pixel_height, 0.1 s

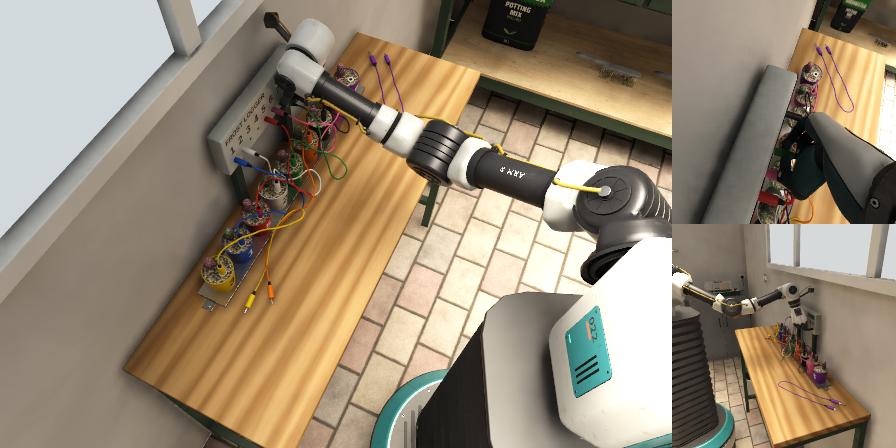R -117 873 819, -52 82 -22, 45 49 74, 0, tips 14 36 106, 19 56 108, 7 46 63, -10 44 55, -22 42 50. Base. Camera 1064, -1 86 51, 100 1 0

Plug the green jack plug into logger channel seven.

R281103193500500500500t507524484i506477481m500500500r500500500l500500500 B500500500
